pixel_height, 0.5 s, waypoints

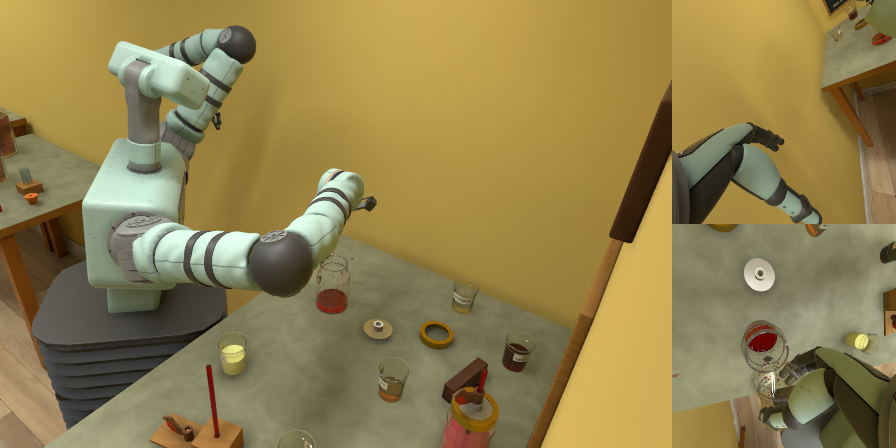R -10 597 919, -18 57 81, -20 78 -59, 44, tips 14 14 105, 17 71 106, 4 69 106. L -378 498 1377, 0 100 0, -98 0 -19, 81, tips 13 10 103, 18 -89 104, 3 -89 105. Camera 759, 2 51 86, 100 -5 0

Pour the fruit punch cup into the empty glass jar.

R315241163462500436485t500508499i500499500m500493499 L200125260500500500500
